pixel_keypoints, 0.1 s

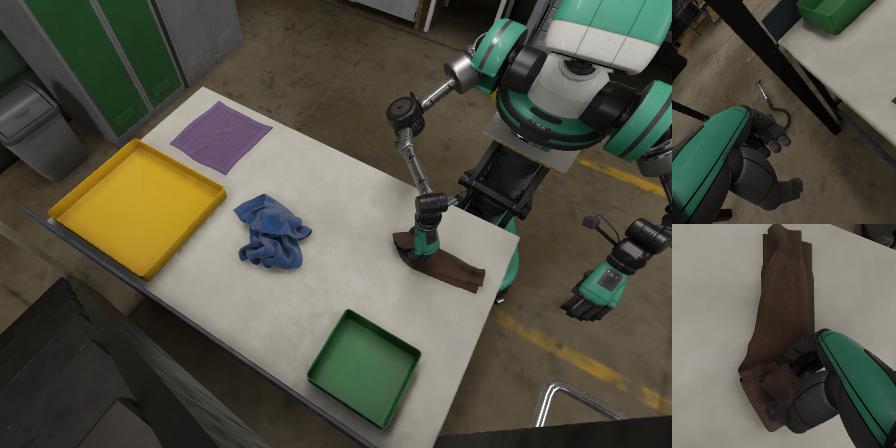R 239 47 1131, -26 4 97, 42 91 8, 39, tips 15 20 125, 21 74 126, 4 74 126, -13 73 122, -28 73 110. L 578 183 936, -1 49 87, 62 -68 38, 41, tips 15 -19 124, 21 -75 125, 4 -74 125, -13 -75 122, -28 -77 109. Base. Camera 1044, 1 -50 -86

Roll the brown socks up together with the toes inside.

R601517498574509499586538496t500499500i500500500m500500500r500500500l501502499 L763584500737598499729622502t500500500i500500500m500500500r500500500l500500500 B500500500
